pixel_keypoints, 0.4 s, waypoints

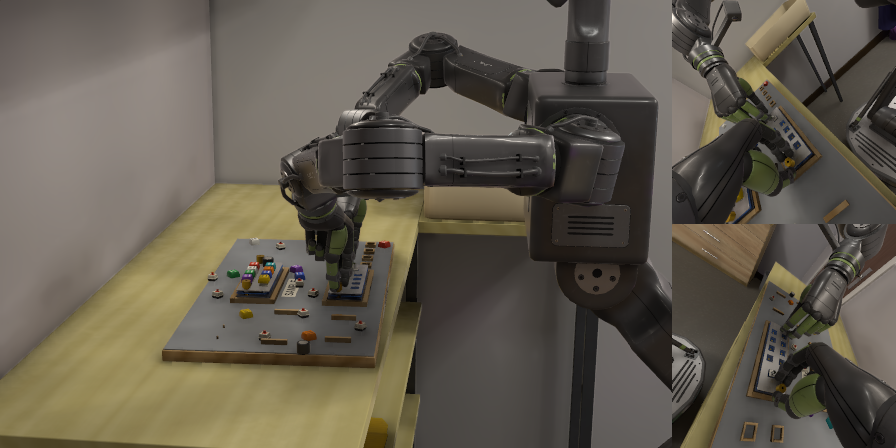R 19 53 1857, 1 97 26, -37 24 -90, 13, tips 15 33 124, 24 61 125, 6 60 125, -10 41 66, -21 39 59. L 1 86 1726, 0 97 26, -25 25 -94, 13, tips 15 -32 124, 24 -60 126, 6 -61 125, -10 -40 66, -22 -39 59. Base. Camera 581, 0 -97 -26

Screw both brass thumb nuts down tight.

R510441500513542499508549501t500500500i500492500m500499499l501501500 L500469500498586502501578498t500496501i500499500m500507500r500500501l501500499 B500500500
